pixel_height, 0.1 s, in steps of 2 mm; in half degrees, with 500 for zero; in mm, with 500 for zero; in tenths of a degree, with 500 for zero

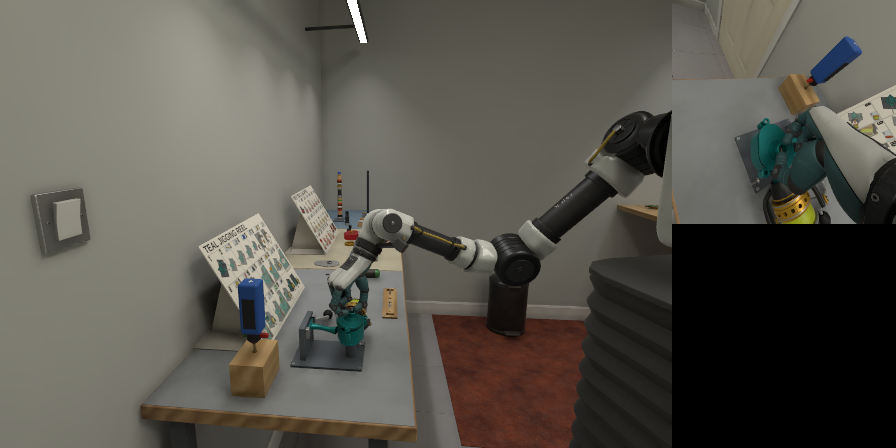R 24 396 831, 4 100 -1, -87 3 -50, 5, tips 18 32 107, 18 60 108, 7 45 63, -10 42 56, -22 42 51. Base. Camera 1300, 0 21 98, 100 2 0

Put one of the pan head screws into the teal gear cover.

R348316450499494493495t500504497i501493497m500500500r500500500l501500500 B500500500
